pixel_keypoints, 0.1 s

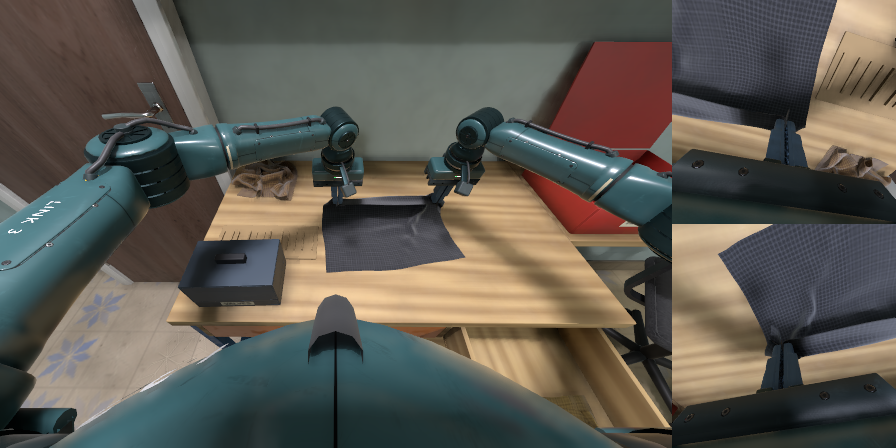R 266 -70 623, -1 52 86, -100 2 -2, 2. L 4 -67 617, 0 52 86, -100 2 -1, 2. Base. Head 0 49. Camera 1296, 0 -66 -75

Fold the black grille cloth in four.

R624414478605463483600463484 L502417472498466478504466478 B500500500
